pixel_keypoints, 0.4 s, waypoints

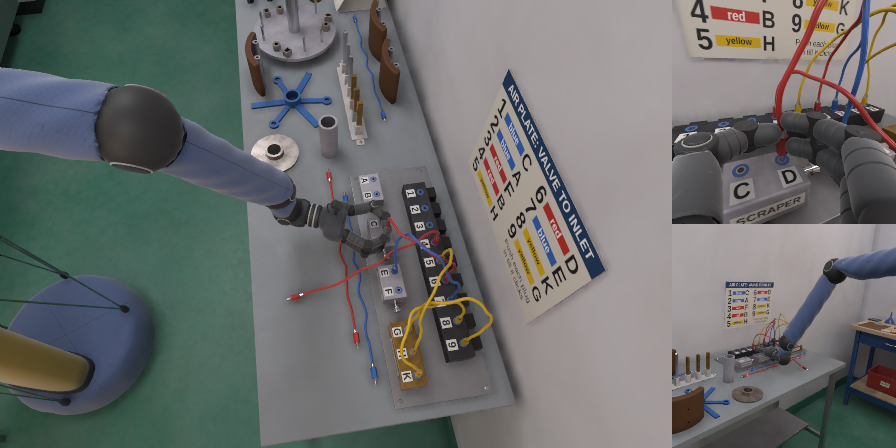R 134 21 1069, 98 22 -3, -21 88 -43, 1, tips 0 -14 159, 15 5 161, -15 13 160. Base. Camera 1041, -1 -47 -88

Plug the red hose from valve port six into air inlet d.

R505497503552508501551515504t500510495i500491494m500492496 B500500500
